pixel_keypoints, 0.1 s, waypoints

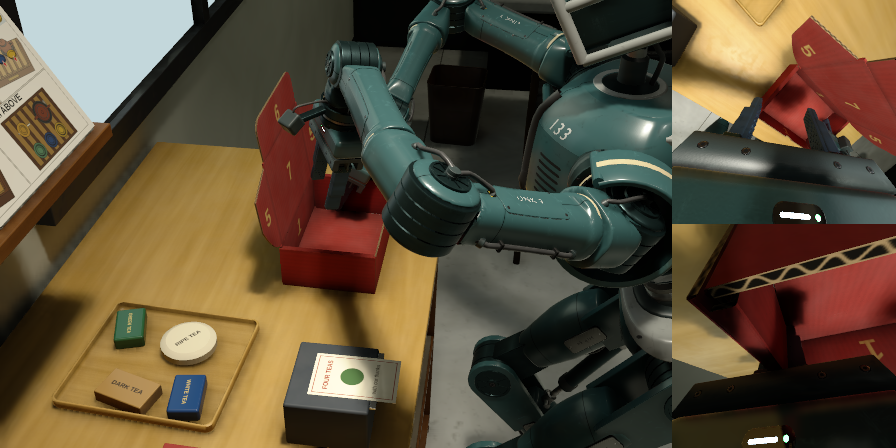R 4 -43 1510, -41 70 59, -19 56 -80, 9. L -16 -56 1209, -19 74 64, -31 -66 68, 59. Base. Camera 1644, -3 -82 -57

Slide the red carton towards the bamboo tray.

R528394501501461499499470502 L496309480475387483501434487 B500500500
